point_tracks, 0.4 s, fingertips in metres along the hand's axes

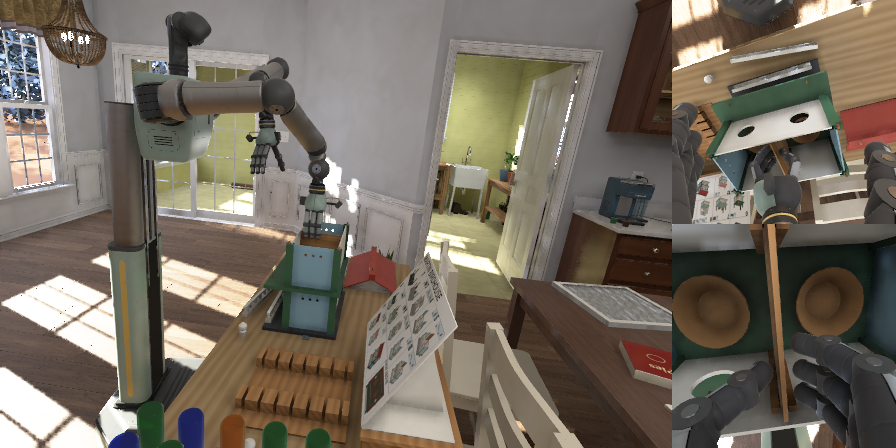R -83 35 1349, -10 98 16, -9 15 -99, 15, tips 0 -18 144, 23 14 146, 0 15 146, -23 14 146. L -247 -209 1394, 4 98 19, 47 -19 86, 126, tips 0 76 145, 23 -74 147, 0 -74 147, -23 -74 147. Base. Camera 709, 9 -96 -27
0: (315.2, 199.8, 1.330)
1: (313.0, 231.7, 1.366)
2: (311.6, 233.4, 1.332)
3 thumb: (0.000, -0.018, 0.144)
4 index: (0.023, 0.014, 0.146)
5 middle: (0.000, 0.015, 0.146)
6 ring: (-0.023, 0.014, 0.146)
10: (267.0, 134.8, 1.372)
11: (281.1, 166.4, 1.457)
12: (256.7, 168.7, 1.332)
13 thumb: (0.000, 0.076, 0.145)
14 index: (0.023, -0.074, 0.147)
15 middle: (0.000, -0.074, 0.147)
16 ring: (-0.023, -0.074, 0.147)
base: (0.000, 0.000, 0.000)

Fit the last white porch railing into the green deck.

0: (315.0, 188.9, 1.313)
1: (314.0, 221.1, 1.358)
2: (310.3, 223.2, 1.308)
3 thumb: (0.000, -0.027, 0.144)
4 index: (0.023, 0.025, 0.146)
5 middle: (0.000, 0.025, 0.146)
6 ring: (-0.023, 0.025, 0.146)
10: (264.9, 145.1, 1.375)
11: (279.4, 176.0, 1.454)
12: (253.9, 179.3, 1.346)
13 thumb: (0.000, 0.066, 0.146)
14 index: (0.023, -0.063, 0.147)
15 middle: (0.000, -0.064, 0.147)
16 ring: (-0.023, -0.064, 0.147)
